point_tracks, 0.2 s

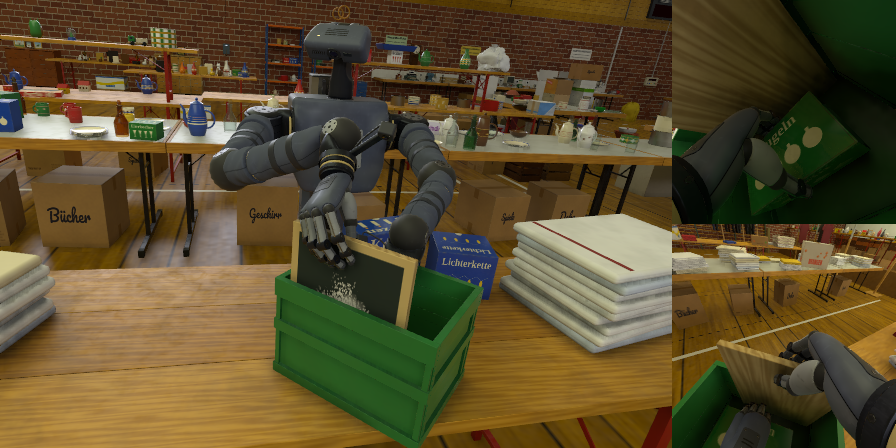R 21 49 672, 31 95 0, -57 18 -80, 6, tips 15 38 125, 24 59 125, 3 59 129, -13 60 122, -28 61 109. L 73 230 793, 7 96 27, 62 -26 74, 93, tips 22 15 122, 21 -94 125, 3 -93 125, -13 -92 122, -28 -104 102. Camera 571, 7 -93 -37
0: (324.6, 180.9, 0.673)
1: (352.7, 252.3, 0.683)
2: (343.7, 256.3, 0.662)
3: (0.015, 0.038, 0.125)
4: (0.024, 0.059, 0.125)
5: (0.003, 0.059, 0.129)
6: (-0.013, 0.060, 0.122)
7: (-0.028, 0.061, 0.109)
10: (372.1, 288.0, 0.760)
11: (391.1, 334.3, 0.835)
12: (357.0, 363.4, 0.751)
13: (0.022, 0.015, 0.122)
14: (0.021, -0.094, 0.125)
15: (0.003, -0.093, 0.125)
16: (-0.013, -0.092, 0.122)
17: (-0.028, -0.104, 0.102)

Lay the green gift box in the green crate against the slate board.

0: (324.5, 181.7, 0.673)
1: (351.7, 253.5, 0.681)
2: (344.7, 256.6, 0.665)
3: (0.017, 0.067, 0.113)
4: (0.021, 0.043, 0.118)
5: (0.004, 0.048, 0.124)
6: (-0.012, 0.060, 0.122)
10: (371.6, 287.1, 0.760)
11: (390.4, 333.7, 0.834)
12: (357.0, 362.1, 0.751)
13: (0.022, 0.016, 0.121)
14: (0.021, -0.095, 0.125)
15: (0.003, -0.094, 0.125)
16: (-0.013, -0.093, 0.122)
17: (-0.028, -0.105, 0.102)
